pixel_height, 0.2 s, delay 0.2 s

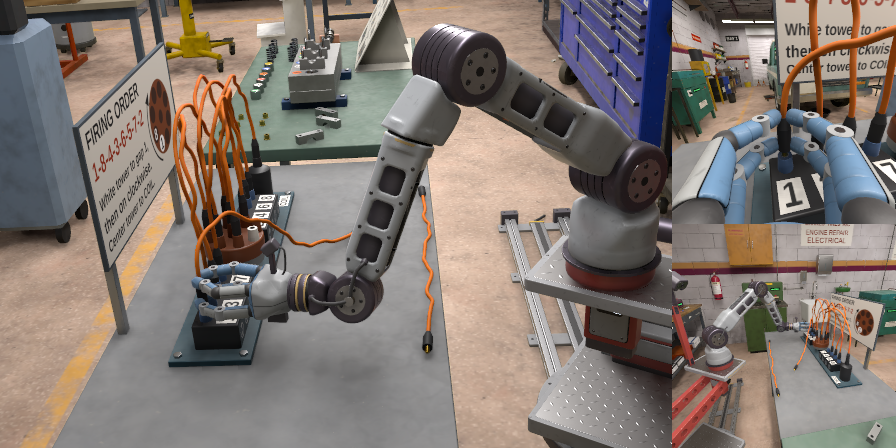R -262 658 1158, -97 3 23, 23 2 97, 4, tips 19 -10 146, 18 10 146, -18 13 146, -18 -13 146. Base. Camera 773, -3 43 90, 100 8 0

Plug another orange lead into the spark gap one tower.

R207300093500500499496t500525486i500465477m500464477r500536478 B500500500
